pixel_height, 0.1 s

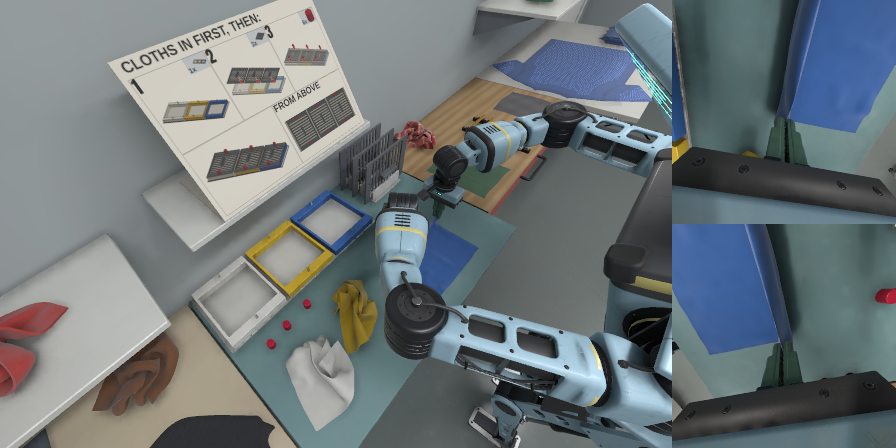R 265 751 659, 0 100 0, -72 1 69, 2. L 113 750 500, 0 100 -1, 72 -1 -69, 2. Base. Camera 821, -7 76 65, 100 9 0

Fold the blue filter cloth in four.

R441214074500500500498 L401257074500500500498 B500500500
